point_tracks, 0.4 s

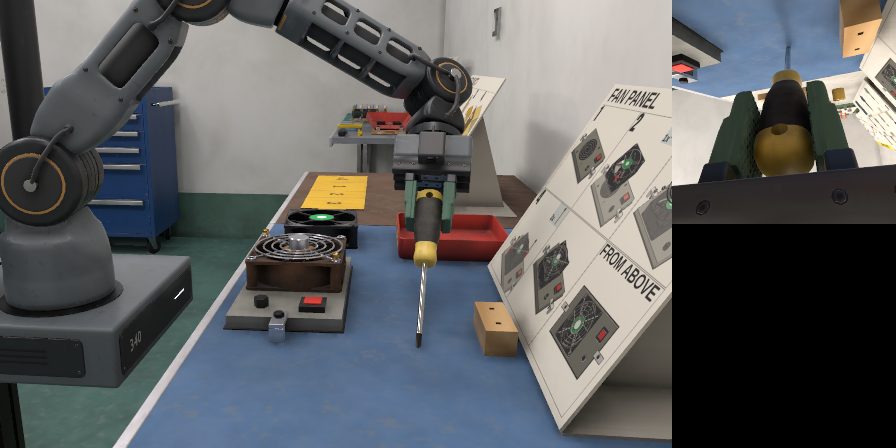R 112 -8 749, -13 89 -43, 98 5 -19, 32. Base. Camera 288, 1 -97 -25
0: (433.5, 133.9, 0.800)
1: (406.2, 215.4, 0.754)
2: (449.3, 217.4, 0.744)
base: (0.000, 0.000, 0.000)

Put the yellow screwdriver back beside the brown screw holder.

0: (432.4, 138.4, 0.805)
1: (406.7, 223.2, 0.767)
2: (447.1, 225.1, 0.758)
